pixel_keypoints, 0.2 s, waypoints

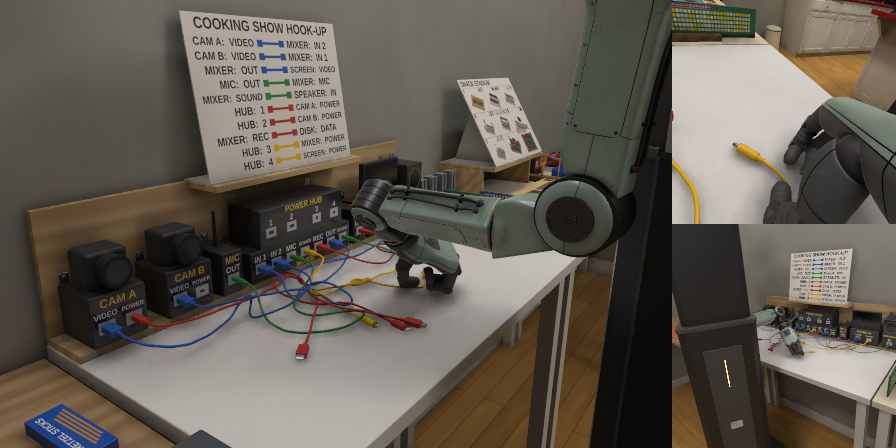R 179 126 1111, -4 76 65, 100 -3 9, 12, tips 22 35 129, 23 79 131, 8 53 86, -14 48 79. Base. Camera 426, -1 -96 -27

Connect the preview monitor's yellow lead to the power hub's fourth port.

R597526500581592500593591500t500501500i500498500m500499504 B500500500
